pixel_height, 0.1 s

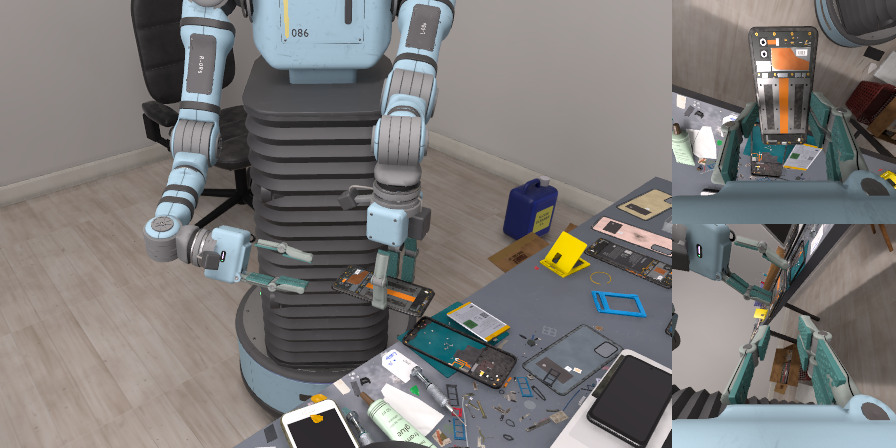R -61 538 722, 97 15 -18, -21 89 -40, 36. L 82 513 656, 0 100 0, 47 0 88, 64. Camera 568, 0 53 85, 100 0 0

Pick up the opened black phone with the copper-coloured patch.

R303269036525508484500 L390282055500500500492
